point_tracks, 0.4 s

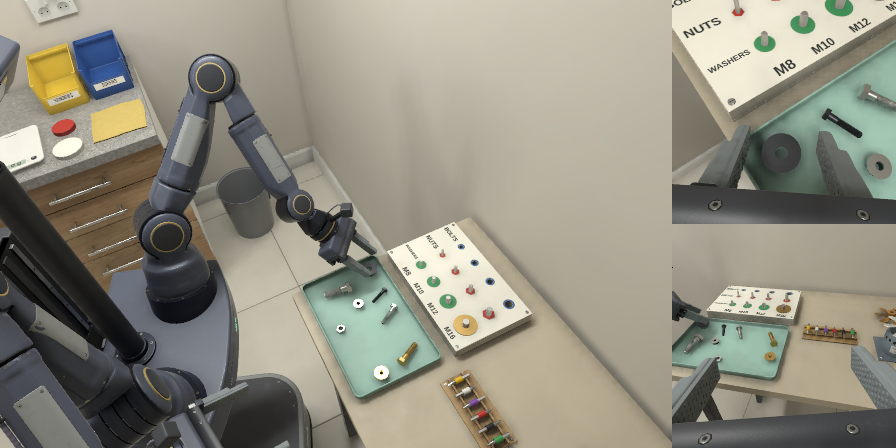R -114 293 778, 79 -25 56, 60 51 -62, 110. L 75 87 1215, 74 56 37, -26 74 -62, 55. Base. Camera 1023, -11 -66 -75
0: (182.5, 458.5, 0.710)
1: (238.0, 387.7, 0.818)
2: (282.1, 452.2, 0.737)
10: (328.9, 231.7, 1.171)
11: (363.4, 272.9, 1.192)
12: (370.5, 247.7, 1.238)
base: (0.000, 0.000, 0.000)

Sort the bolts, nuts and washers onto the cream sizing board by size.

0: (182.4, 458.4, 0.711)
1: (237.9, 387.7, 0.818)
2: (281.9, 452.1, 0.737)
10: (330.0, 236.6, 1.184)
11: (364.5, 276.6, 1.206)
12: (370.9, 252.5, 1.250)
